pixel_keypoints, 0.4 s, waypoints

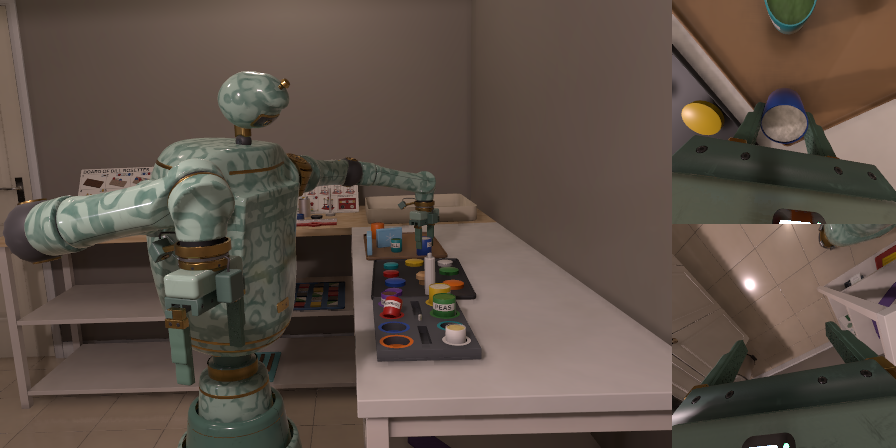R -160 170 734, 5 98 18, 35 -18 92, 110. L 309 70 1962, 4 98 19, 72 -16 68, 52. Base. Camera 490, -4 -98 -19

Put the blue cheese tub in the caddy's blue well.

R369560500 L587472499592521497582525501
